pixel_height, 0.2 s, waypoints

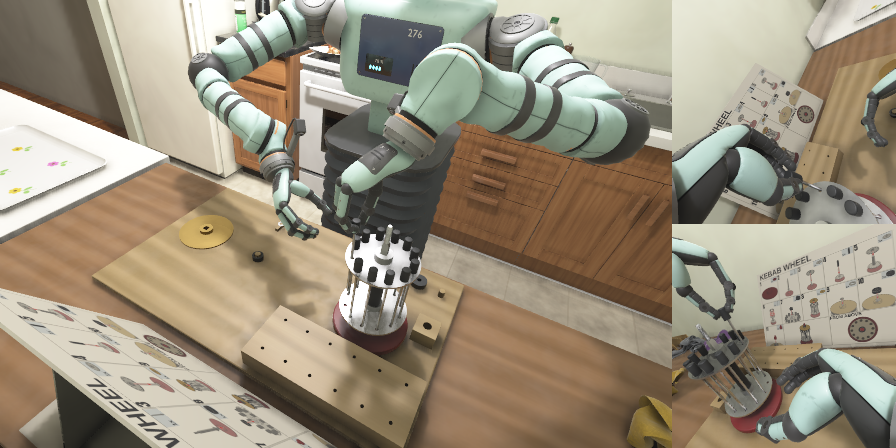R -2 397 503, 84 45 -29, -41 18 -90, 40, tips 13 13 105, 18 66 105, 3 66 105. L 50 302 388, 1 100 2, 85 -2 52, 7, tips 13 -29 104, 18 -50 105, 3 -48 105. Base. Camera 541, 5 62 78, 100 -7 0

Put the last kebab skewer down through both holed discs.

Rt500500500i500501500 L353236209500500500496t500498499i500501500m500501499 B500500500
